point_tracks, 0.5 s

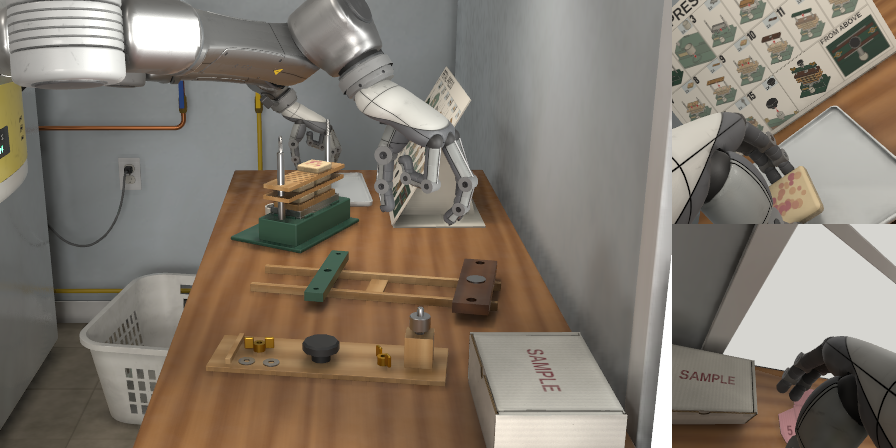R 99 -23 1171, 0 95 30, 86 15 -48, 66, tips 12 10 134, 26 92 136, 7 92 135, -11 44 71. L -51 -133 2282, 0 95 31, -100 2 -7, 46, tips 13 -20 134, 26 -81 136, 7 -82 135, -11 -45 63. Base. Camera 639, 0 -95 -31
0: (422.7, 101.5, 1.134)
1: (387.3, 198.3, 1.192)
2: (454.1, 208.9, 1.150)
3: (0.012, 0.010, 0.134)
4: (0.026, 0.092, 0.136)
5: (0.007, 0.092, 0.135)
6: (-0.011, 0.044, 0.071)
10: (312.1, 112.2, 2.245)
11: (298.1, 164.5, 2.280)
12: (326.9, 164.0, 2.284)
13: (0.013, -0.020, 0.134)
14: (0.026, -0.081, 0.136)
15: (0.007, -0.082, 0.135)
16: (-0.011, -0.045, 0.063)
base: (0.000, 0.000, 0.000)

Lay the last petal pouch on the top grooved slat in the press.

0: (422.5, 101.5, 1.134)
1: (387.1, 198.2, 1.192)
2: (454.0, 208.9, 1.150)
10: (298.9, 86.7, 2.125)
11: (288.1, 141.7, 2.166)
12: (311.1, 142.7, 2.157)
13: (0.013, -0.032, 0.132)
14: (0.025, -0.075, 0.135)
15: (0.007, -0.077, 0.134)
16: (-0.011, -0.046, 0.060)
